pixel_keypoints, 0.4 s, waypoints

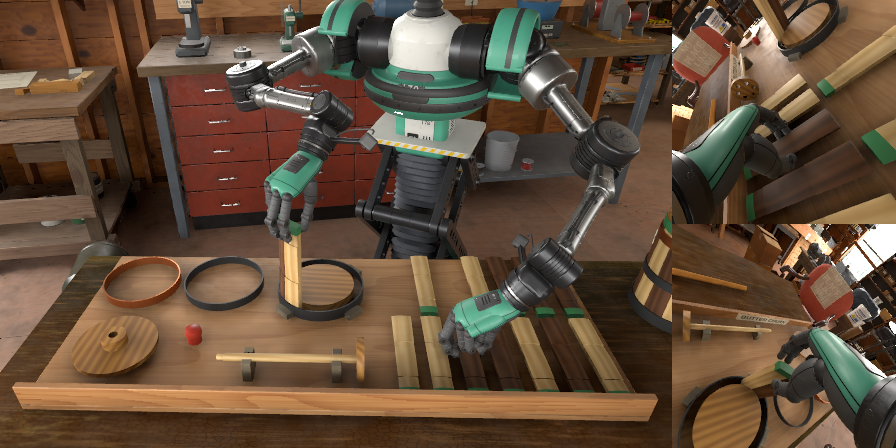R -75 10 913, -6 89 46, -65 31 -69, 33, tips 14 23 124, 23 70 125, 6 71 126, -10 40 66, -21 39 60. L 233 219 894, 1 86 51, 100 1 -3, 29, tips 15 -25 124, 24 -69 125, 7 -69 125, -10 -41 57, -21 -40 52. Base. Camera 1440, -1 -86 -52

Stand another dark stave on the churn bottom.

R459397488469485491445500486t500500500i500500500m500500500r499500500l501500500 L641582493641666491621665492t502479494i499511497m499511496r499499499l500500500 B500500500
